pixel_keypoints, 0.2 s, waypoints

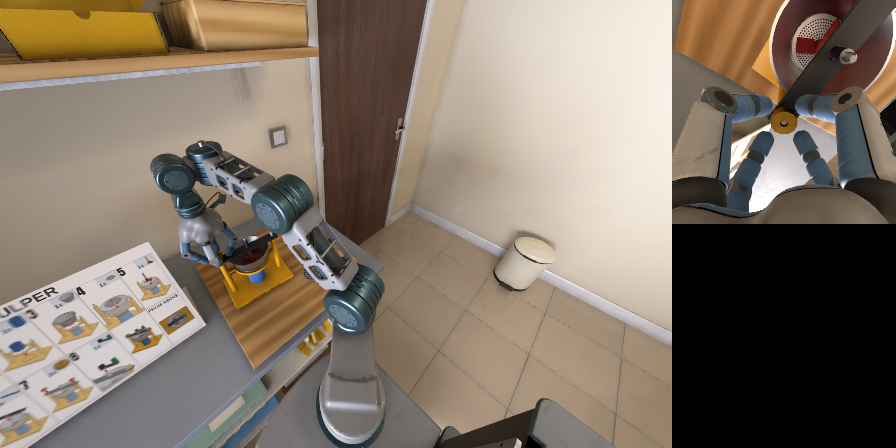R -346 90 649, 0 75 66, 49 58 -66, 40, tips 0 -30 158, 30 0 158, 0 29 157, -30 0 157. Base. Camera 702, 0 -75 -66

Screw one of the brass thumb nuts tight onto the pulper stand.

R364498501379537496383553506t500501500i499500500m500499500r502500500 B500500500
